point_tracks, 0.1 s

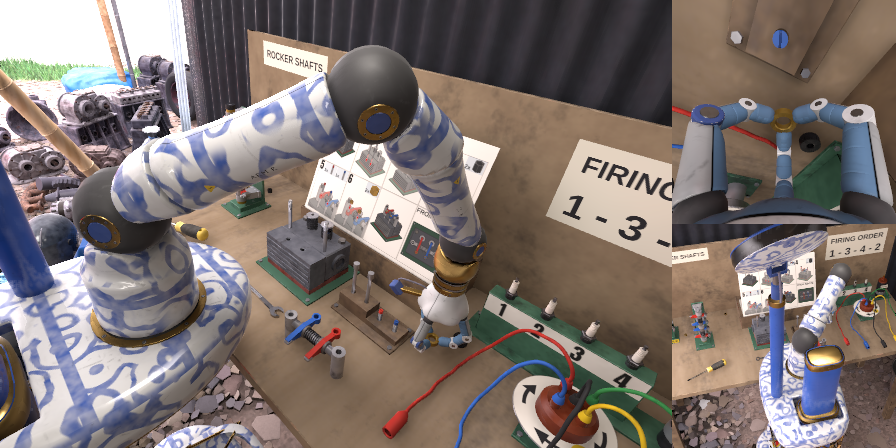R 193 237 747, -6 84 54, 76 -31 57, 22, tips 0 -20 131, 17 9 131, -16 9 131. Base. Camera 609, 7 -84 -54
0: (444.0, 297.2, 0.682)
1: (424.2, 346.0, 0.735)
2: (437.2, 335.6, 0.760)
3: (0.000, -0.020, 0.131)
4: (0.017, 0.009, 0.131)
5: (-0.016, 0.009, 0.131)
base: (0.000, 0.000, 0.000)

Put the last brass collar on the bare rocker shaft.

0: (435.2, 271.7, 0.661)
1: (417.9, 322.1, 0.718)
2: (426.8, 315.6, 0.734)
3: (0.000, -0.009, 0.125)
4: (0.001, 0.001, 0.120)
5: (0.000, 0.001, 0.120)
